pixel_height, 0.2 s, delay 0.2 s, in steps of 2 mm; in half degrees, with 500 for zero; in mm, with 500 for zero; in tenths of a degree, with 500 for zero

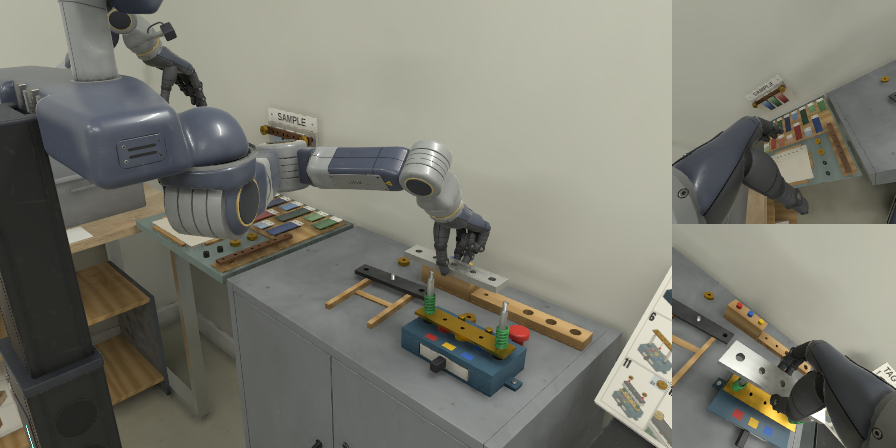R 200 469 888, 0 100 0, 72 0 69, 34, tips 15 23 124, 24 72 125, 7 72 125, -10 42 56, -22 41 51. L -351 252 1256, 0 100 -1, -54 0 -84, 96, tips 15 12 123, 21 -106 124, 4 -106 125, -13 -107 122, -28 -104 102. Base. Camera 1555, -1 40 92, 100 2 0

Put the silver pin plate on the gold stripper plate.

R465273539499502499485t503533488i498482496m499482494r500500500l501499501 L182106651 B500500500
